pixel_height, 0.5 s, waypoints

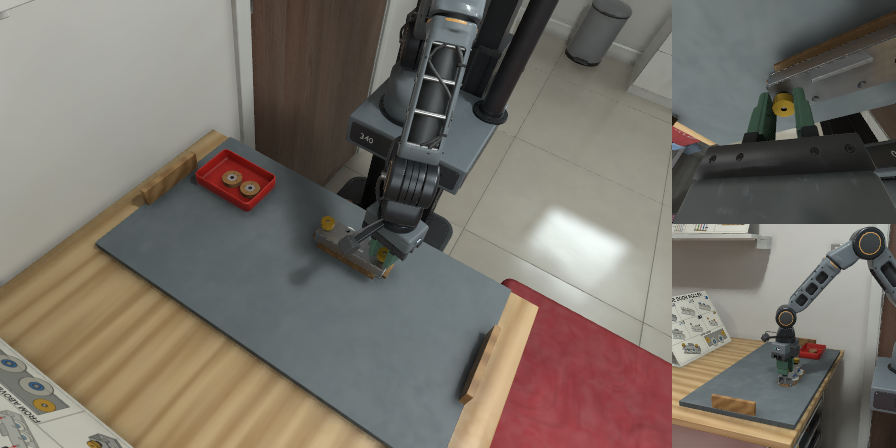R 168 651 455, 0 100 0, -71 0 70, 24. Camera 726, 9 78 62, 99 -12 0

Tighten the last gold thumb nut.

R385251075499639499476
